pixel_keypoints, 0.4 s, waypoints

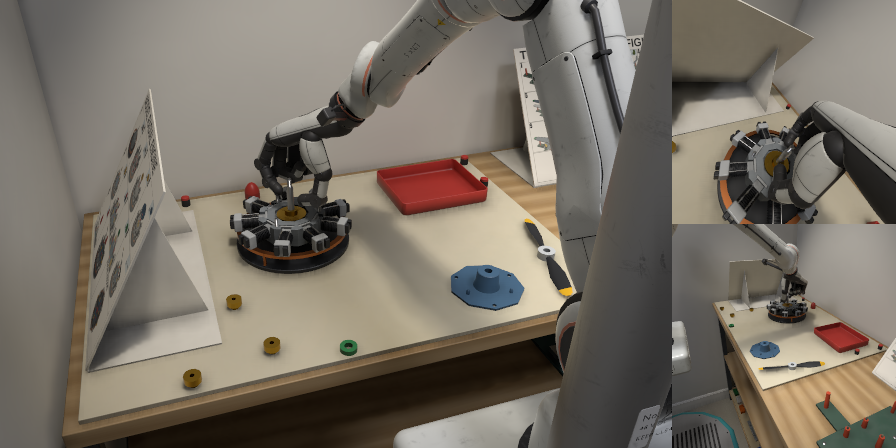R -84 -43 1099, -13 89 43, -80 -35 48, 22, tips 24 35 155, 25 94 156, 9 62 105, -14 55 91, -31 57 82. Base. Camera 628, -2 -86 -52

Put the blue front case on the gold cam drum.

R458315468459419470443409468t500504500i500499500m500500501r500502503l501499502 B500500500
